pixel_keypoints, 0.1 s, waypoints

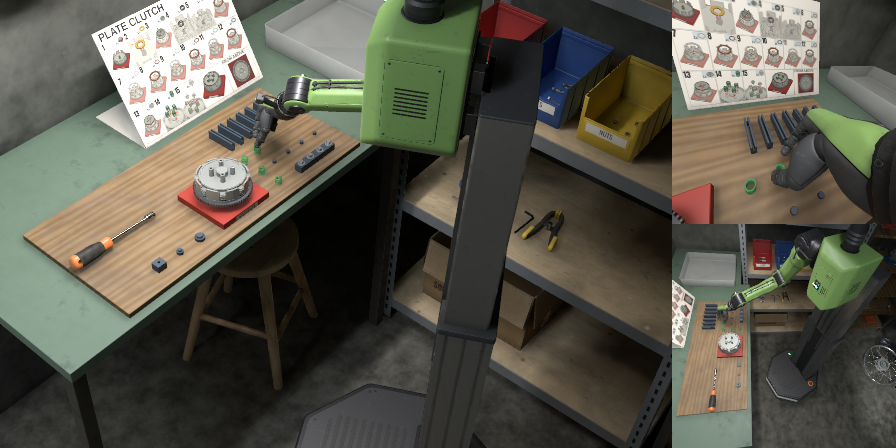R -191 -210 2253, -40 75 52, -18 -62 76, 14, tips 15 26 124, 15 68 126, 6 44 74, -10 40 66. Base. Camera 2317, 4 -73 -69

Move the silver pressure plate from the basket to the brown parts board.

R424309473414382473408367475t499497500i500503500m500500499r500500500 B500500500
